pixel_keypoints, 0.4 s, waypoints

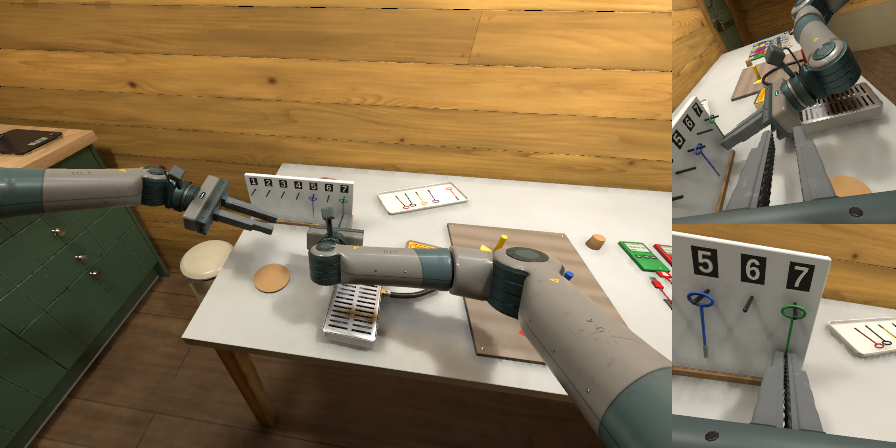R 19 -12 803, 14 -35 93, 99 10 -11, 3. L -152 -1 654, 94 31 16, -15 77 -62, 22. Base. Camera 573, 0 -75 -66

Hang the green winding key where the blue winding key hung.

R500532457500502462505503464
